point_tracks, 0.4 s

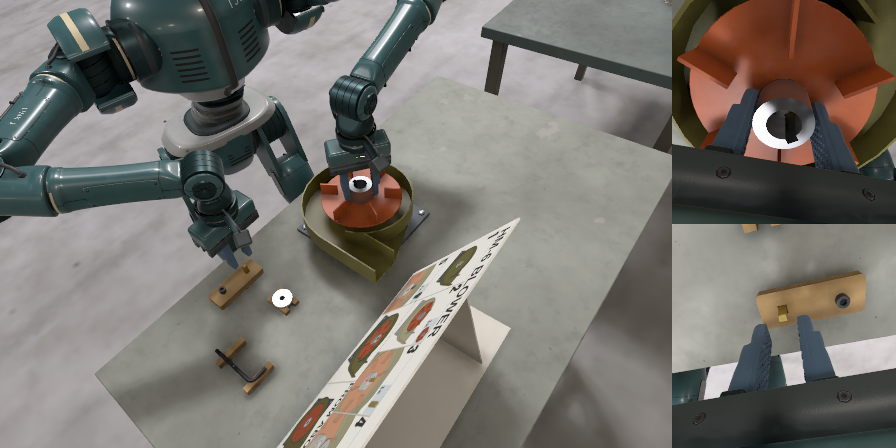R -181 59 839, 10 63 77, -64 63 -44, 25. L 48 -66 873, 10 64 76, -98 22 -6, 45. Base. Camera 728, -10 -64 -76
0: (219.2, 212.6, 0.747)
1: (246.7, 246.6, 0.849)
2: (229.2, 262.4, 0.830)
10: (355.8, 141.0, 0.782)
11: (343.6, 192.8, 0.871)
12: (375.9, 185.8, 0.875)
base: (0.000, 0.000, 0.000)

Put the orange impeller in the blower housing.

0: (219.1, 212.4, 0.747)
1: (246.6, 246.5, 0.849)
2: (229.1, 262.2, 0.830)
10: (355.7, 144.0, 0.788)
11: (346.1, 194.7, 0.877)
12: (373.2, 188.8, 0.880)
